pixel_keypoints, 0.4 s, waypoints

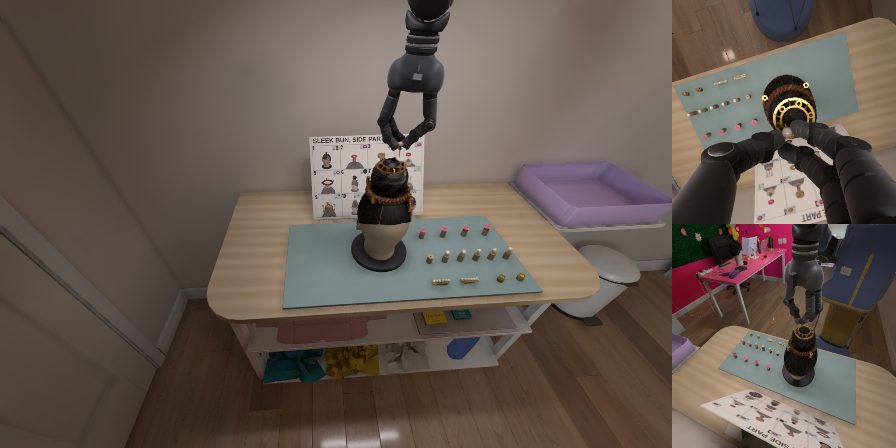R 159 -199 630, -2 75 66, -96 -20 20, 0, tips 0 -10 176, 15 17 178, -15 3 175. Base. Camera 658, 0 -75 -66

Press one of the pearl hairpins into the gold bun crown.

R582294508573376507564374506t500511495i500484493m500497499 B500500500
